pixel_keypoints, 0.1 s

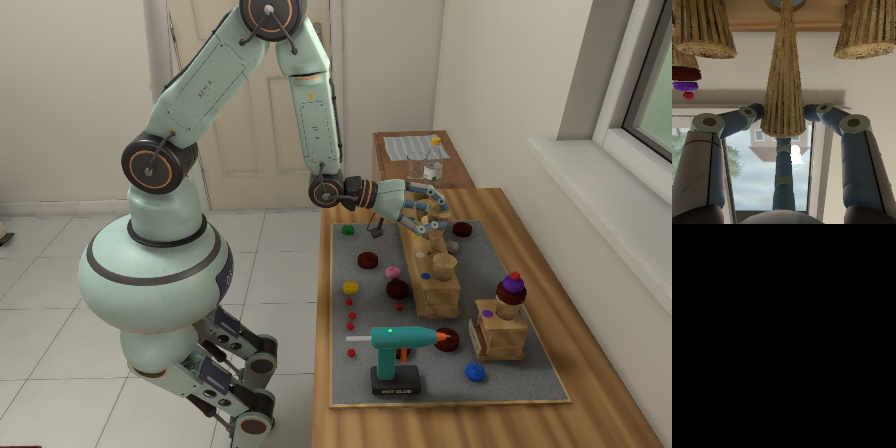R 223 -29 964, 97 20 14, 12 -88 45, 33, tips 0 -33 146, 27 16 146, -8 4 146. Base. Camera 1487, -3 -83 -56

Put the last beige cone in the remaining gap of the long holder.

R549472513601500516602478509t500506498i492494497m507497496 B500500500
